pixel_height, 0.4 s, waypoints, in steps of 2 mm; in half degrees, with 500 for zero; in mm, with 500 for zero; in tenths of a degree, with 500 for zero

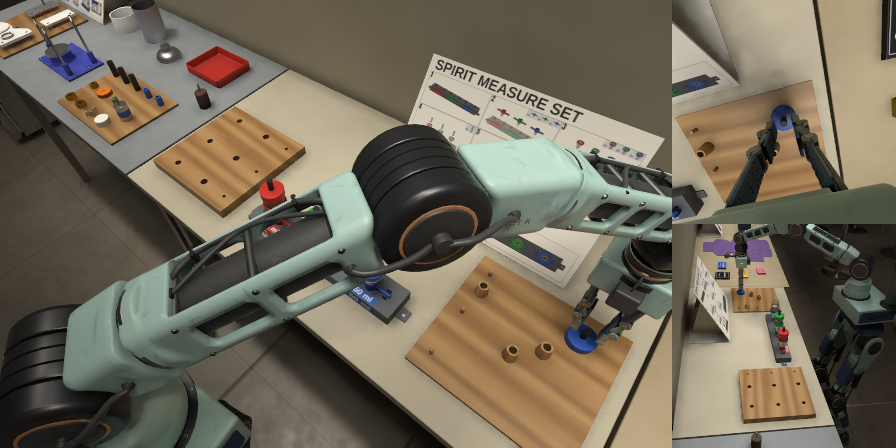R 371 669 298, 1 100 -1, 75 -1 -66, 28. Base. Camera 1587, -5 78 62, 100 6 0

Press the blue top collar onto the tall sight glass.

R587330448
